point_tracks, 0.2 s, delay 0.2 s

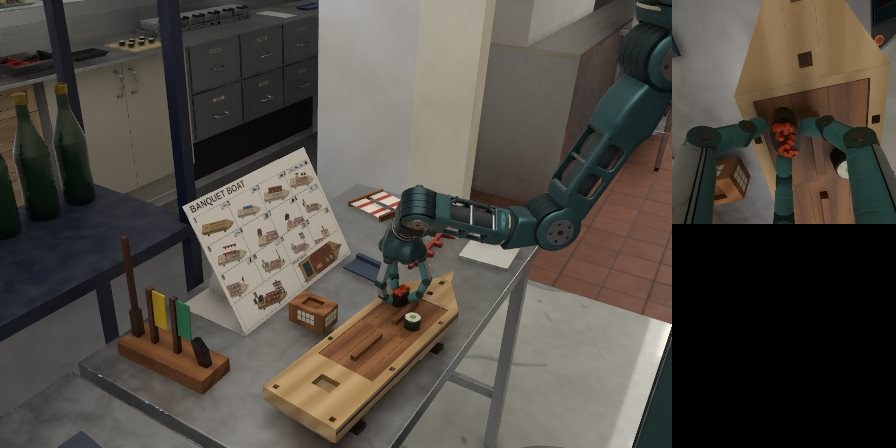R 132 144 1326, -3 89 46, 18 46 -87, 41, tips 0 -29 152, 24 14 152, -25 15 153. Base. Camera 831, 2 -89 -46
0: (402.1, 241.5, 1.271)
1: (394.0, 283.6, 1.353)
2: (401.8, 299.6, 1.300)
3: (0.000, -0.029, 0.152)
4: (0.024, 0.014, 0.152)
5: (-0.025, 0.015, 0.153)
base: (0.000, 0.000, 0.000)

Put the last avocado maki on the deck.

0: (403.4, 224.0, 1.264)
1: (395.3, 267.9, 1.345)
2: (401.8, 283.2, 1.290)
3: (0.000, -0.028, 0.152)
4: (0.025, 0.015, 0.152)
5: (-0.025, 0.014, 0.153)
